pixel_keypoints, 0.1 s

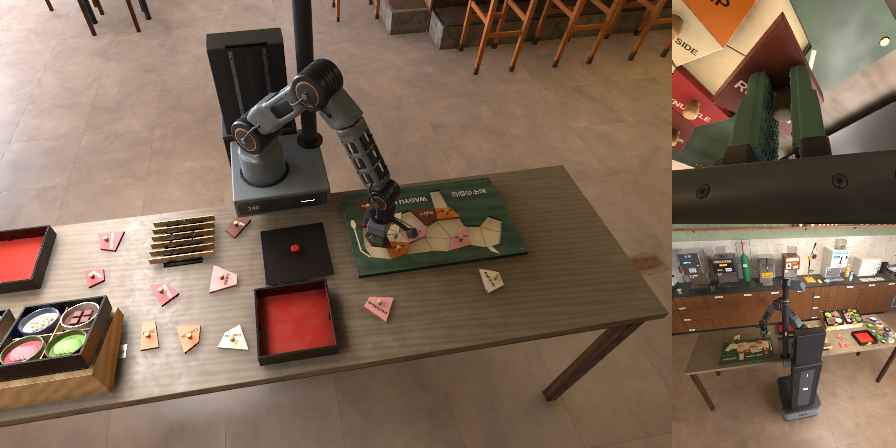R 131 42 1347, 0 64 77, -41 70 -58, 12. Base. Camera 1148, 0 -64 -77

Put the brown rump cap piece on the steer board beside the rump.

R545480500543515497541523503 B500500499
